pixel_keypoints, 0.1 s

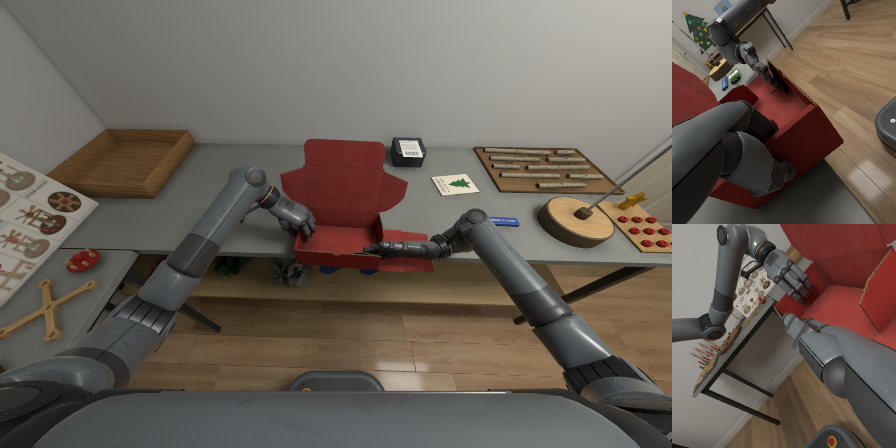R 148 128 559, -56 73 -39, -79 -34 51, 29, tips 59 103 74, 33 143 96, 6 154 100, -22 145 97. L -110 36 673, 7 64 77, -98 -8 16, 3, tips 17 -43 122, 25 -63 125, 6 -63 123, -14 -62 120. Base. Head 0 52. Camera 1371, 0 -62 -78

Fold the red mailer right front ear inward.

R577521502565581505550571498t500500500i500499501m500499501r500500500 L455479515461520511465520513t504474486i498519493m500505498r500502499 B500500500 E500499
